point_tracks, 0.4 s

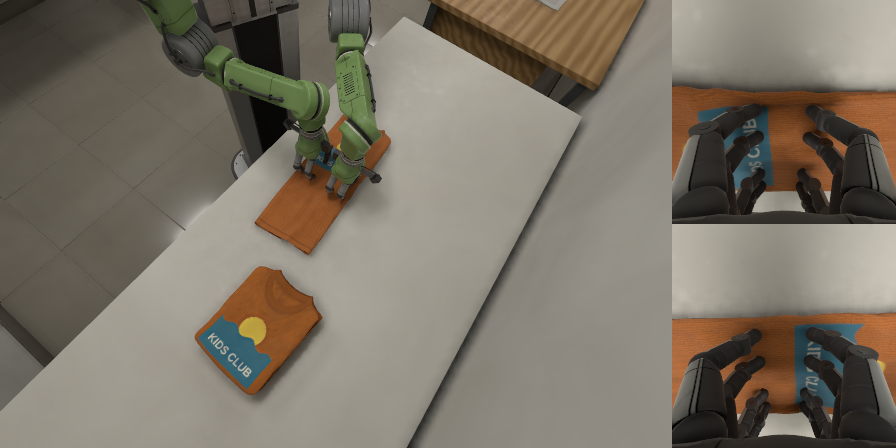R -65 -175 926, -2 40 92, 55 -76 34, 48, tips 18 -32 146, 18 32 146, -18 32 146, -18 -31 146. L 21 -116 913, -13 34 93, -55 76 -35, 48, tips 18 31 146, 18 -32 146, -18 -32 147, -18 32 147. Base. Camera 1622, 8 -36 -93
0: (311.1, 137.9, 0.816)
1: (306.4, 172.2, 0.914)
2: (319.6, 156.1, 0.938)
3: (0.018, -0.032, 0.146)
4: (0.018, 0.032, 0.146)
5: (-0.018, 0.032, 0.146)
6: (-0.018, -0.031, 0.146)
10: (348.9, 162.2, 0.801)
11: (335.6, 191.8, 0.902)
12: (348.3, 175.3, 0.925)
13: (0.018, 0.031, 0.146)
14: (0.018, -0.032, 0.146)
15: (-0.018, -0.032, 0.147)
16: (-0.018, 0.032, 0.147)
base: (0.000, 0.000, 0.000)

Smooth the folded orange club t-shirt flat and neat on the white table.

0: (311.5, 138.7, 0.819)
1: (306.7, 172.7, 0.917)
2: (319.9, 156.7, 0.940)
6: (-0.018, -0.032, 0.146)
10: (349.1, 162.7, 0.805)
11: (335.6, 191.9, 0.905)
12: (348.3, 175.3, 0.929)
13: (0.018, 0.032, 0.147)
